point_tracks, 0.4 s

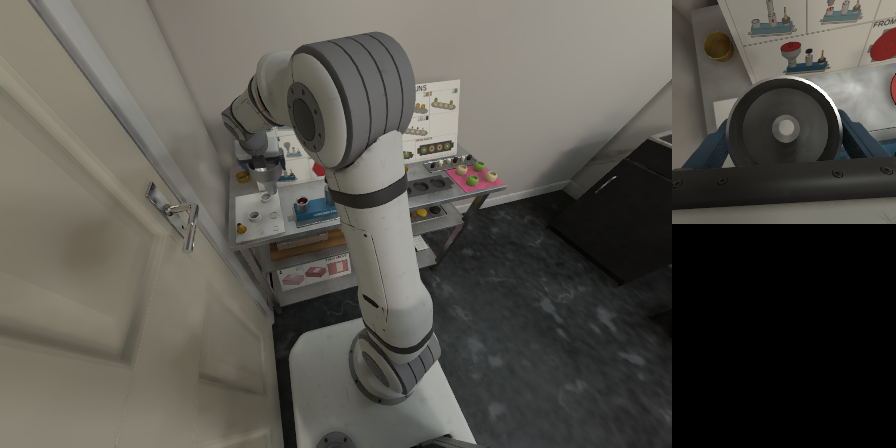R -223 -181 709, -9 21 97, 98 -14 13, 100. Camera 593, 0 -64 -77
0: (254.9, 144.7, 0.592)
1: (245.0, 167.8, 0.701)
2: (283.6, 163.6, 0.717)

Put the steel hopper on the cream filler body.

0: (277.3, 141.9, 0.540)
1: (265.6, 166.3, 0.652)
2: (303.5, 163.4, 0.663)
